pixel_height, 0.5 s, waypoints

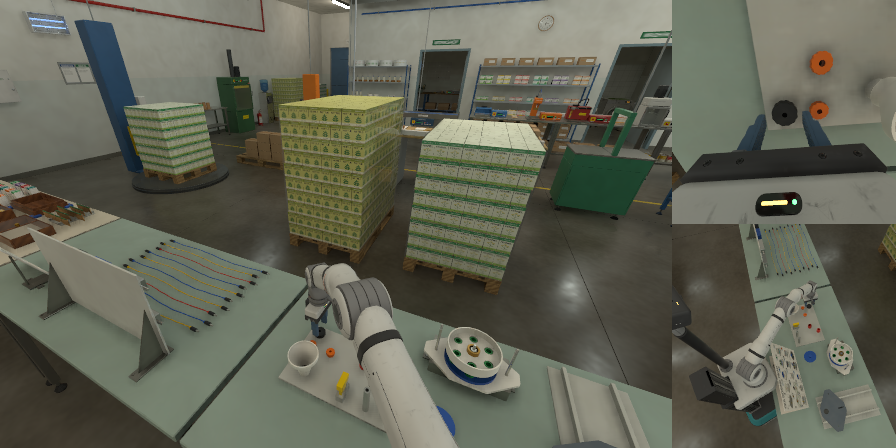R -56 786 702, 0 100 0, -43 0 -90, 52. Base. Camera 838, 0 48 88, 100 0 0

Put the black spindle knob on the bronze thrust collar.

R319330027 B500500500
